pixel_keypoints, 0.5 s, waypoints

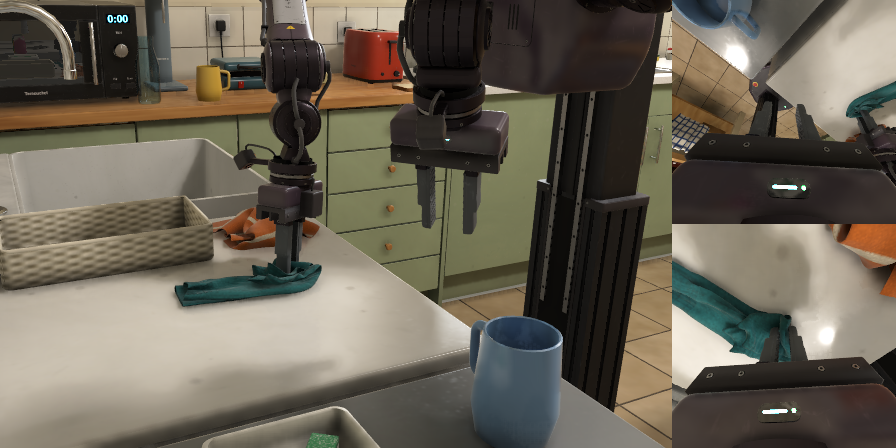R -71 58 1042, -6 97 22, 45 -17 88, 14. L 123 -7 769, 9 84 54, -92 -14 37, 34. Base. Camera 1258, 2 -95 -32

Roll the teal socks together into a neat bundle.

R455442502447564506457558500 L611338500 B500500500
